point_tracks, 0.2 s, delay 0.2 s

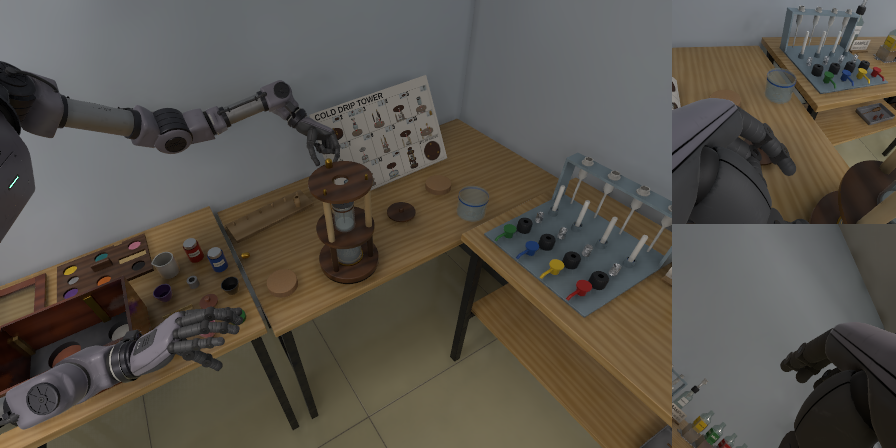R -188 198 671, 91 26 31, 38 -83 -42, 96, tips 15 -12 123, 26 105 124, 5 106 125, -16 106 122, -40 102 103. L -30 -188 1175, 17 99 -1, -95 16 -27, 23, tips 14 -21 124, 23 -73 125, 5 -44 74, -11 -40 66, -27 -37 60. Base. Camera 925, -10 -72 -69
0: (148.4, 327.5, 0.633)
1: (214.8, 363.7, 0.695)
2: (233.1, 315.4, 0.647)
3: (0.015, -0.012, 0.123)
4: (0.026, 0.105, 0.124)
5: (0.005, 0.106, 0.125)
6: (-0.016, 0.106, 0.122)
7: (-0.040, 0.102, 0.103)
10: (318.2, 119.6, 1.175)
11: (318.1, 160.4, 1.169)
12: (331.8, 158.7, 1.180)
13: (0.014, -0.021, 0.124)
14: (0.023, -0.073, 0.125)
15: (0.005, -0.044, 0.074)
16: (-0.011, -0.040, 0.066)
17: (-0.027, -0.037, 0.060)
base: (0.000, 0.000, 0.000)

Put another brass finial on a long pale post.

0: (148.5, 327.4, 0.633)
1: (214.9, 363.6, 0.695)
2: (233.3, 315.5, 0.647)
10: (309.8, 130.1, 1.229)
11: (309.8, 169.6, 1.258)
12: (322.5, 166.9, 1.269)
17: (-0.027, -0.038, 0.059)
